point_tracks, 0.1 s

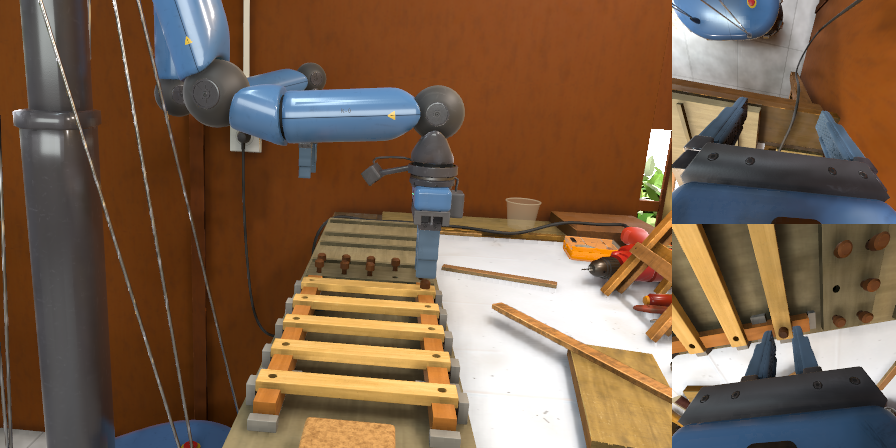R 133 62 854, -4 97 24, 9 -23 97, 25. L -71 -135 1445, -4 97 23, 9 -22 97, 94. Base. Camera 349, 4 -97 -24
0: (430.6, 185.2, 0.825)
1: (425.4, 269.8, 0.832)
2: (423.7, 260.6, 0.876)
10: (308.3, 120.8, 1.417)
11: (309.6, 166.4, 1.500)
12: (303.5, 172.5, 1.390)
base: (0.000, 0.000, 0.000)

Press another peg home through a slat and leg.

0: (414.0, 177.3, 0.840)
1: (409.0, 260.6, 0.846)
2: (408.0, 251.9, 0.890)
10: (308.2, 120.8, 1.418)
11: (309.5, 166.4, 1.500)
12: (303.4, 172.5, 1.390)
